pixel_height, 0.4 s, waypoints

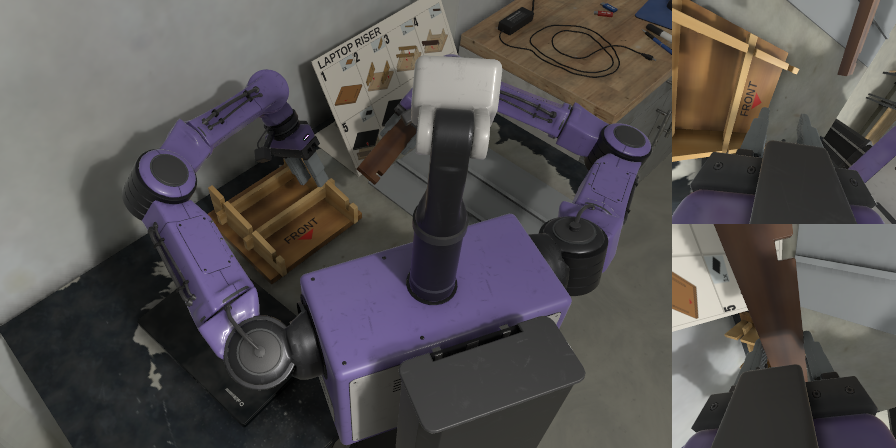R 94 947 1010, -49 86 12, 74 48 -47, 51. L -90 938 891, 36 91 -20, 74 -41 -53, 42. Base. Camera 1113, -3 77 63, 100 4 0

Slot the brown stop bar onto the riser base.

R380150185517484526490 L342155216480482472500 B500500500
